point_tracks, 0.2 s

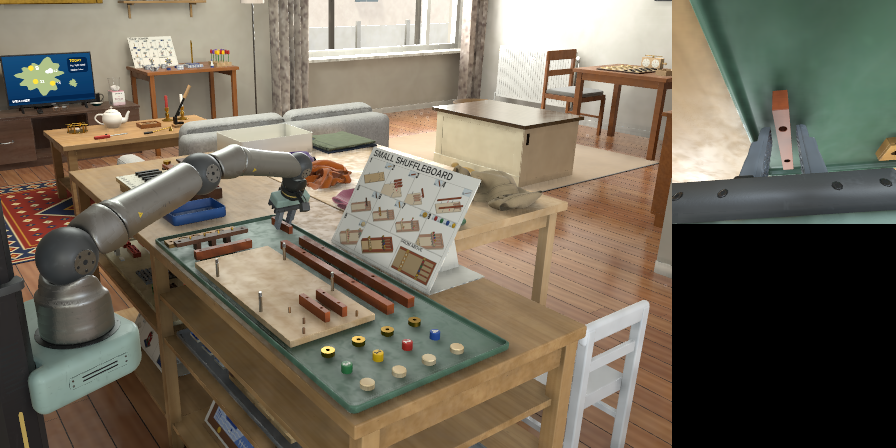R -161 -1 1982, -25 72 64, -83 19 -53, 26. Base. Camera 693, 0 -94 -34
0: (290.1, 192.7, 1.905)
1: (288.5, 221.2, 1.994)
2: (275.3, 224.0, 1.970)
base: (0.000, 0.000, 0.000)

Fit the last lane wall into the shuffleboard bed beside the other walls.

0: (290.1, 192.5, 1.905)
1: (284.8, 221.8, 1.987)
2: (279.1, 223.0, 1.976)
